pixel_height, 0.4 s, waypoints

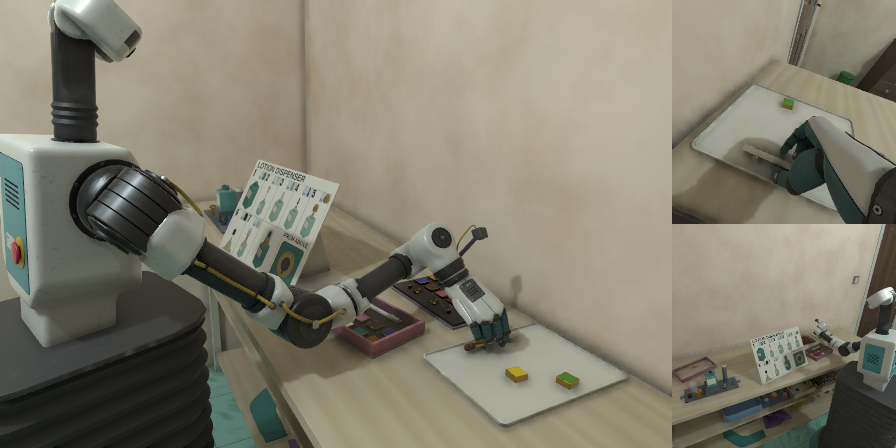R 318 508 870, 34 93 17, 43 0 -90, 12, tips 15 28 124, 15 66 125, 7 43 74, -10 40 66, -21 39 59. Base. Camera 534, 0 30 95, 100 -1 0

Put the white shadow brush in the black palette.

R493336024500500500495t500504500i501496500m500500500r500500500l500500500 B500500500
